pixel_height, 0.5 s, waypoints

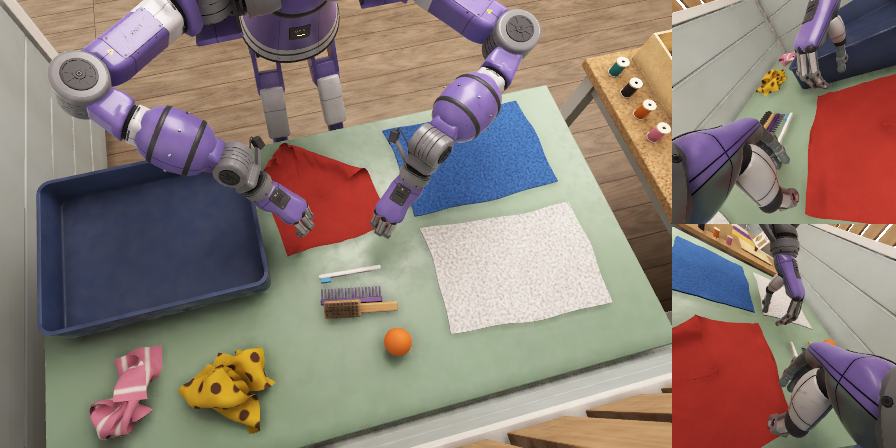R -93 962 397, 0 100 0, 90 -1 -43, 40, tips 15 19 124, 21 74 125, 4 75 125, -13 75 122. L 121 968 400, 0 100 0, 58 0 81, 35, tips 14 -22 124, 21 -72 125, 4 -72 125, -13 -73 122. Base. Camera 1040, 1 93 37, 100 -1 0

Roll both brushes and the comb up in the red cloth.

R294224069500482500494t500506499i500497499m500498499r500496500 L384217065500516500492t501491499i500505499m500502500r500502500
